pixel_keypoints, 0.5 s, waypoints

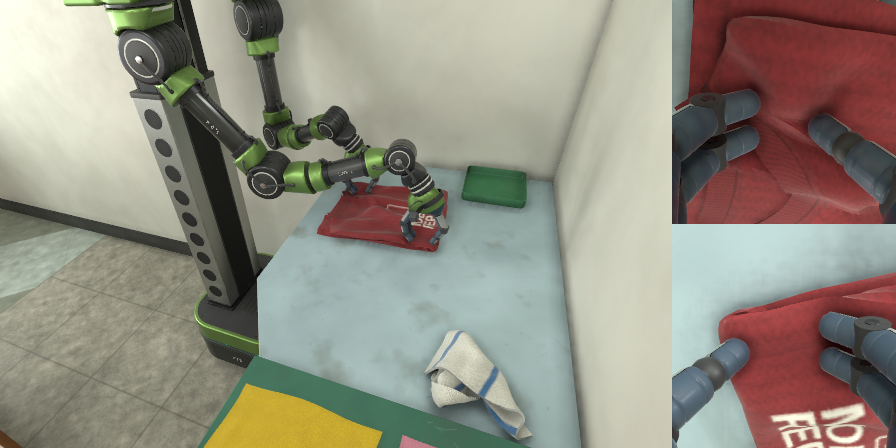R 231 34 1002, 6 80 60, -88 -24 40, 40, tips 0 -29 145, 12 28 147, -12 28 147. L 81 -114 1220, 10 80 59, 97 6 -25, 28, tips 0 23 145, 12 -22 147, -12 -22 146. Base. Camera 676, -6 -80 -60

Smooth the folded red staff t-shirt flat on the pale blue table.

R586436453595501454569492458t500500501i500499500m500500499 L529361488539415488521414490t500506500i500494500m500494500 B501500500
